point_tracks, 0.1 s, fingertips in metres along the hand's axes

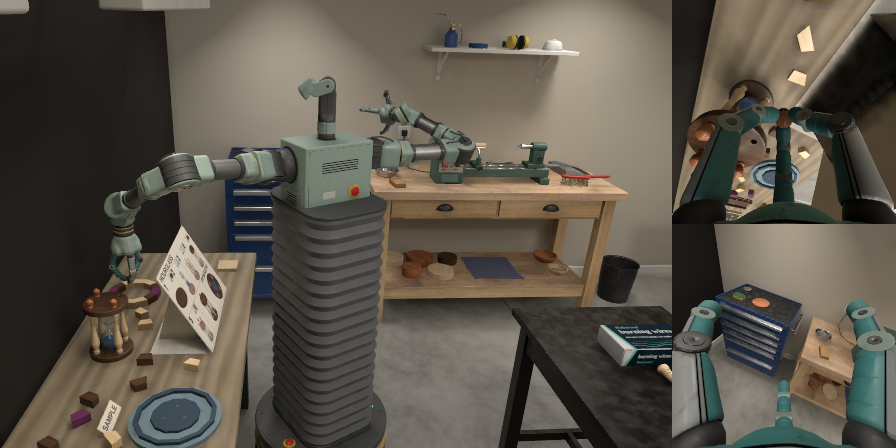R 187 -487 2417, -39 -17 91, 89 19 41, 142, tips 0 -82 147, 71 41 147, -71 41 147. L -656 169 1724, -4 93 37, 40 -32 86, 12, tips 0 14 145, 12 -7 144, -11 -7 144. Base. Camera 1014, 4 -93 -37
0: (389.9, 113.3, 2.308)
1: (361.2, 108.6, 2.383)
2: (392.5, 118.4, 2.450)
3 thumb: (0.000, -0.082, 0.147)
4 index: (0.071, 0.041, 0.147)
5 middle: (-0.071, 0.041, 0.147)
10: (124.2, 241.5, 1.680)
11: (131.9, 274.1, 1.737)
12: (124.6, 278.2, 1.710)
13 thumb: (0.000, 0.014, 0.145)
14 index: (0.012, -0.007, 0.144)
15 middle: (-0.011, -0.007, 0.144)
base: (0.000, 0.000, 0.000)

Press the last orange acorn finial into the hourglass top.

0: (390.0, 113.3, 2.308)
1: (361.3, 108.5, 2.383)
2: (392.5, 118.4, 2.450)
10: (115.9, 244.6, 1.621)
11: (125.7, 277.5, 1.684)
12: (114.7, 283.5, 1.645)
13 thumb: (0.000, -0.014, 0.125)
14 index: (-0.021, 0.013, 0.114)
15 middle: (0.021, 0.012, 0.116)
